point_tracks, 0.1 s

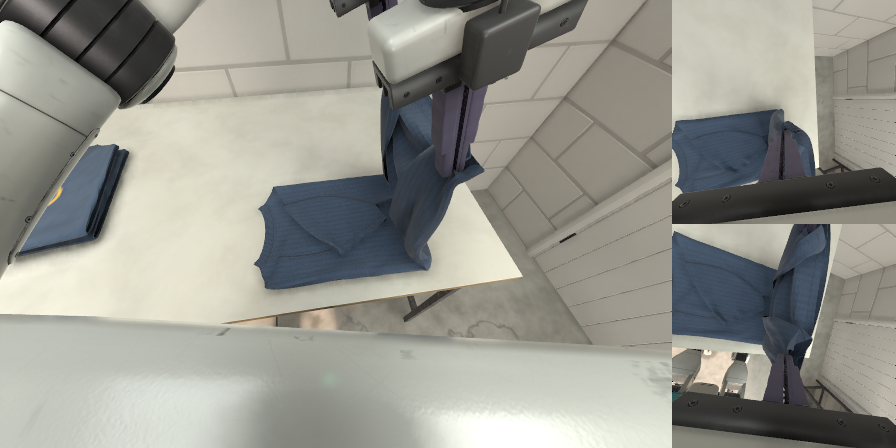R 140 -76 276, 33 45 83, 92 -35 -18, 3. L 96 -258 393, 33 45 83, 92 -35 -18, 4. Base. Head 3 57. Camera 468, 0 -54 -84
0: (461.5, 57.1, 0.176)
1: (439.1, 164.6, 0.278)
2: (458.0, 157.2, 0.274)
10: (378.1, -15.2, 0.294)
11: (396.3, 72.8, 0.391)
12: (383.4, 79.0, 0.395)
base: (0.000, 0.000, 0.000)
head: (0.052, 1.001)

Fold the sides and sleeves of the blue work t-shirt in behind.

0: (471.4, 56.3, 0.175)
1: (444.9, 165.2, 0.276)
2: (465.3, 157.5, 0.272)
10: (386.5, -14.9, 0.293)
11: (401.8, 73.8, 0.390)
12: (390.7, 79.1, 0.394)
base: (0.000, 0.000, 0.013)
head: (0.055, 1.001)
